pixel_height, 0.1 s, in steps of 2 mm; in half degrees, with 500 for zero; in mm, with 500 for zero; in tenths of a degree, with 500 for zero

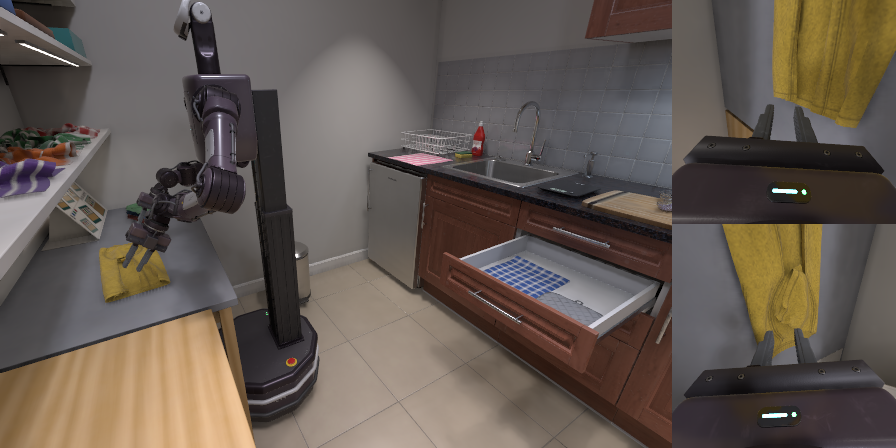R -754 481 1150, -46 83 -32, -68 -56 -47, 29. L -625 486 854, -51 79 -35, 64 62 45, 28. Base. Camera 1356, -1 39 92, 100 2 0

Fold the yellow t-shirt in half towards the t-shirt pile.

R142223442500500500500 L131262440500500500500 B500500500
